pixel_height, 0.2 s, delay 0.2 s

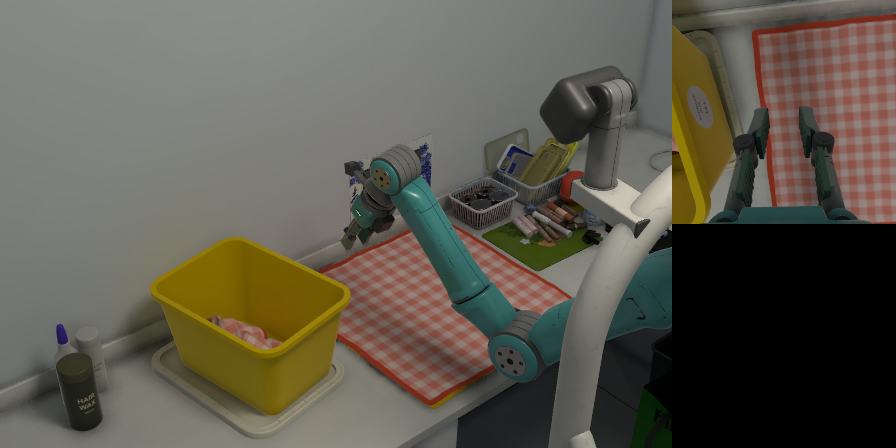R 20 1041 1596, -31 88 37, 81 4 58, 30. Camera 1260, -1 53 85, 100 2 0

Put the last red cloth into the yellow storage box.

R391249167495511495500
